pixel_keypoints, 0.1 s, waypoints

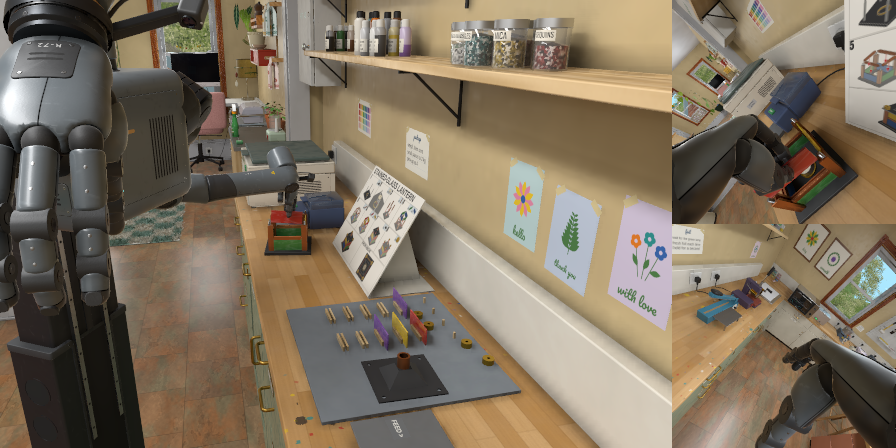R -160 15 358, -1 94 33, 19 32 -93, 96, tips 17 -13 122, 29 106 123, 6 107 125, -18 107 121. L -147 -37 1710, -7 92 38, -5 38 -92, 0, tips 17 -39 123, 24 -53 124, 6 -52 124, -13 -42 57. Base. Camera 660, 0 -95 -32

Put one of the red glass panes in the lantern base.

R229251499275492499235588499t500500500 L455431502453487502454483502t503480492i499508497m500510495r500501500 B500500500
